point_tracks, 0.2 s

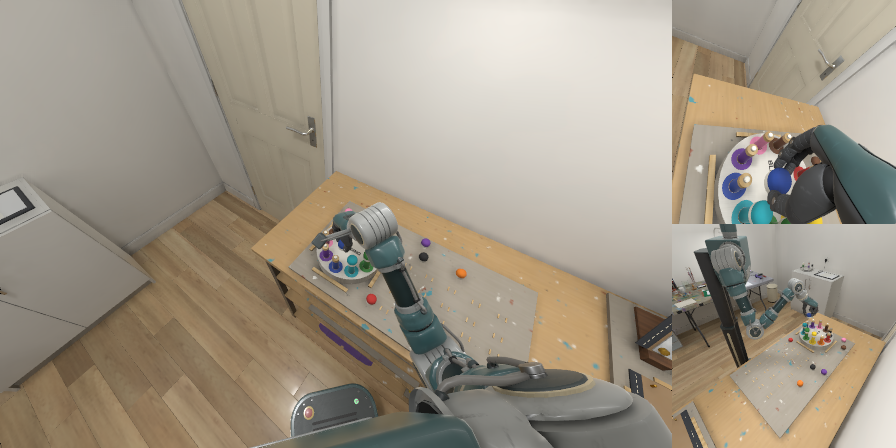R 21 52 639, 0 62 78, -34 -73 59, 23, tips 15 26 124, 24 64 125, 6 65 126, -10 43 56, -22 42 51. Base. Camera 716, 0 -63 -78
0: (343.4, 213.6, 0.545)
1: (345.2, 247.7, 0.626)
2: (339.6, 235.6, 0.652)
3: (0.015, 0.026, 0.124)
4: (0.024, 0.064, 0.125)
5: (0.006, 0.065, 0.126)
6: (-0.010, 0.043, 0.056)
7: (-0.022, 0.042, 0.051)
base: (0.000, 0.000, 0.000)

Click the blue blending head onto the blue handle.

0: (334.9, 222.9, 0.569)
1: (336.4, 252.5, 0.654)
2: (333.0, 244.8, 0.671)
3: (0.016, 0.039, 0.120)
4: (0.023, 0.058, 0.124)
5: (0.006, 0.058, 0.123)
6: (-0.010, 0.043, 0.055)
7: (-0.021, 0.042, 0.050)
